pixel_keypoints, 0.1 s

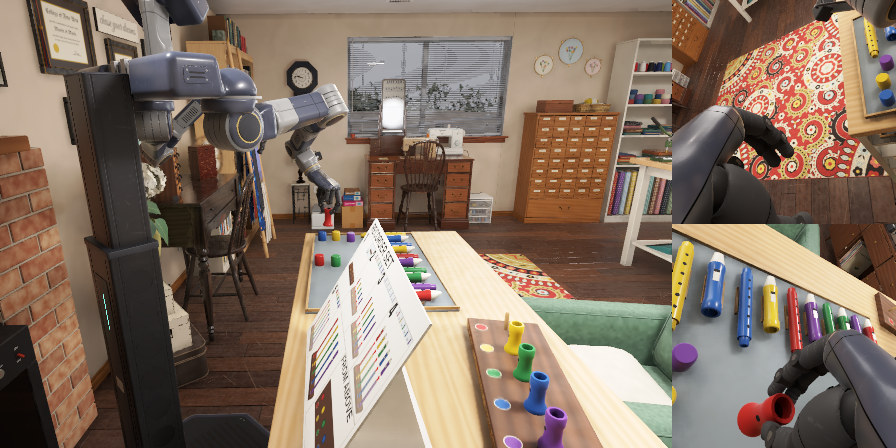R -25 -49 1391, -3 96 27, 91 14 -40, 19, tips 15 27 124, 24 61 125, 6 62 125, -10 42 56, -22 42 51. L -310 -267 1478, 1 96 29, -89 14 -43, 50, tips 15 -15 124, 24 -79 125, 6 -79 125, -10 -40 66, -22 -39 59. Base. Camera 496, -1 -96 -29

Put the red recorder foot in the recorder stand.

R505426473497479467504481473t501515496i499492498m500492497r500501500l500500500 L412339499404390498426389501t500500500i500500500m501500500r500500500l500500500 B500500500
